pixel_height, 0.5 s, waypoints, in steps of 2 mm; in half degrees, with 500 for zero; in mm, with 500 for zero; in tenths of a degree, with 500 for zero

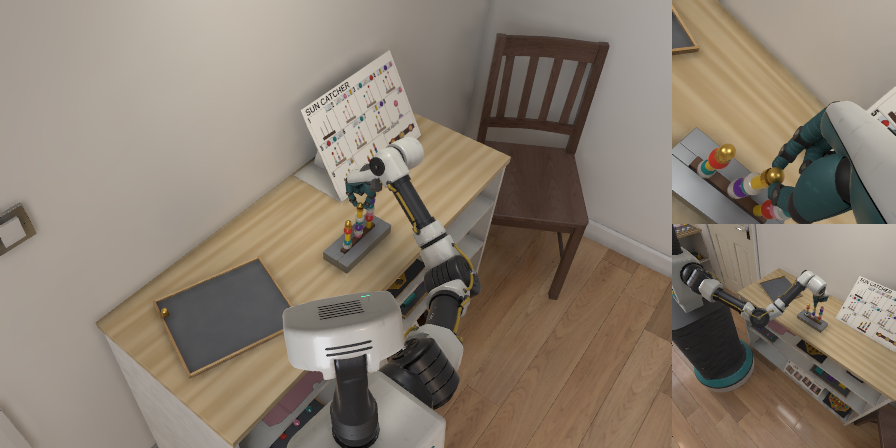R 65 1100 1139, 0 100 0, -86 1 51, 3, tips 12 33 124, 18 58 125, 7 44 70, -9 40 63, -21 40 56. Base. Camera 2063, 0 72 70, 100 0 0

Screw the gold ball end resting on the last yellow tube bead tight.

R359202482500500500508t504495500i498506500m500500499r500500500l500500500 B500500500
